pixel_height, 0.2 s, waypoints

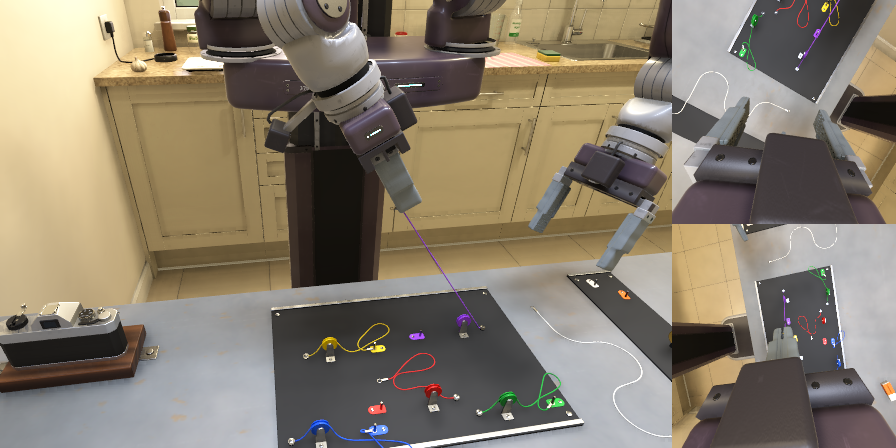R 80 227 441, 48 87 8, 16 0 -99, 2. L 320 318 489, -41 88 -23, -49 0 87, 94. Base. Camera 454, 0 52 86, 100 -1 0

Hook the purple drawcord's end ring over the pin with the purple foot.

R369225188499501501498 L570239136 B500500500
